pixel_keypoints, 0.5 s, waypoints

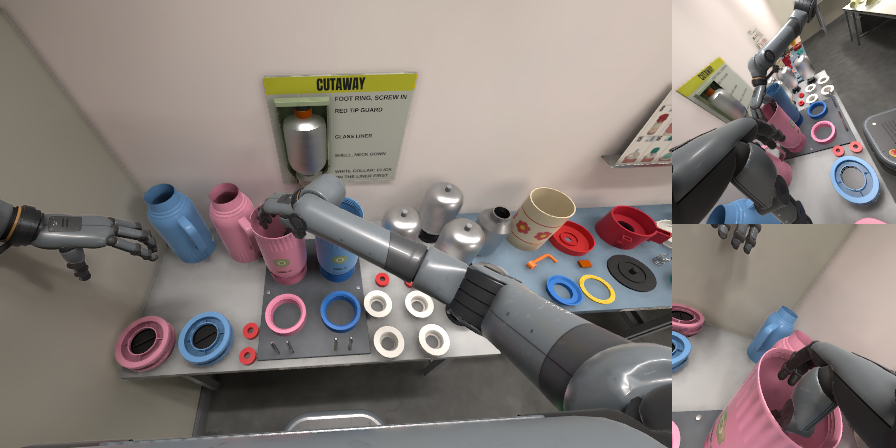R -157 10 760, -18 57 80, -87 -48 14, 46, tips 17 16 124, 26 77 125, 6 79 124, -16 80 121. L -426 77 561, 0 61 79, -90 35 -27, 96, tips 17 13 122, 29 -106 123, 6 -107 124, -18 -107 121. Base. Camera 869, 0 -61 -79

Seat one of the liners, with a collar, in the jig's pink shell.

R441461499452513500428494500t500497500i500503500m500500500r500500500 L238502499251573501313541498t500500500i500500500m500499499r500499500 B500500500
